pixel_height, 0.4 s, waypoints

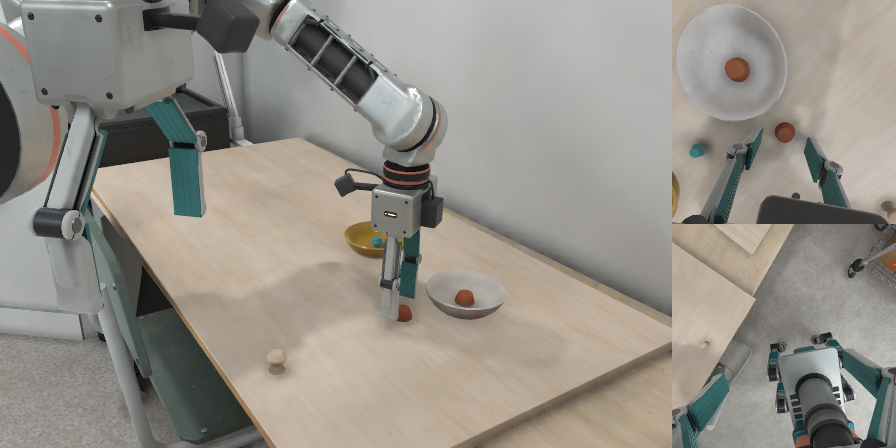R -138 205 410, 0 100 0, -22 0 -97, 144. L 96 469 806, 0 100 0, -47 0 -88, 60. Camera 521, 0 40 92, 100 -1 0

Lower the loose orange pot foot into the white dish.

R144255316500500500501 L398301042500500500464
